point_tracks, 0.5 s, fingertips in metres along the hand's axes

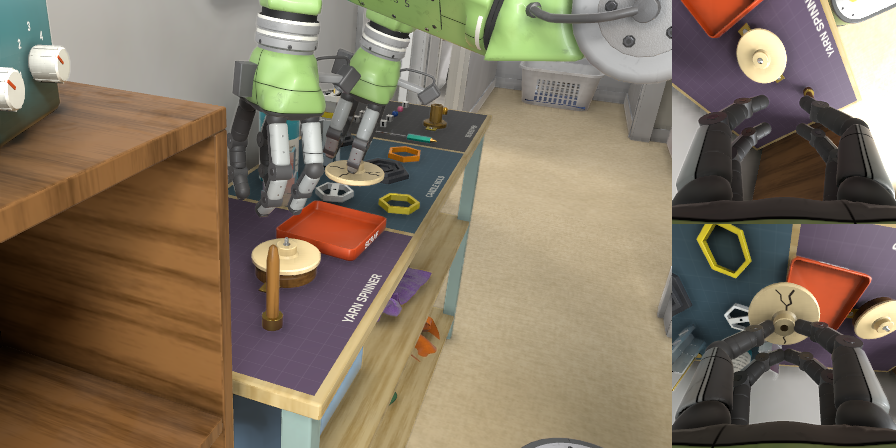R 12 -96 868, -31 83 46, -22 41 -88, 19, tips 18 -17 146, 18 18 146, -18 6 142, -18 -6 142. L -70 -32 655, -15 91 38, 54 40 -74, 33, tips 19 24 147, 18 -25 147, -18 -23 147, -18 23 147. Camera 386, 5 -90 -43
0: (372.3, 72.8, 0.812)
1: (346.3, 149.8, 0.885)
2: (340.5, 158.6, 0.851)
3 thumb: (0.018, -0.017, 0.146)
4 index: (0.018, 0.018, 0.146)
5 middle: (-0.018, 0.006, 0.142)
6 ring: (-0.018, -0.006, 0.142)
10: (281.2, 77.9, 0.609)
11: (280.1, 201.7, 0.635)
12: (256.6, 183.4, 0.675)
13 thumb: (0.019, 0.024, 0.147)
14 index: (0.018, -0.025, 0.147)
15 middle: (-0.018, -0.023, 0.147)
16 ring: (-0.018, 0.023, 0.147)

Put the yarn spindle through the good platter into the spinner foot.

0: (372.5, 72.6, 0.812)
1: (345.4, 151.2, 0.878)
2: (341.8, 156.7, 0.857)
3 thumb: (0.018, -0.001, 0.139)
4 index: (0.018, -0.006, 0.135)
5 middle: (-0.018, -0.005, 0.137)
6 ring: (-0.018, 0.005, 0.137)
10: (266.0, 94.6, 0.540)
11: (285.0, 228.4, 0.577)
12: (245.5, 211.5, 0.606)
14 index: (0.018, -0.024, 0.147)
15 middle: (-0.018, -0.024, 0.147)
16 ring: (-0.018, 0.024, 0.147)
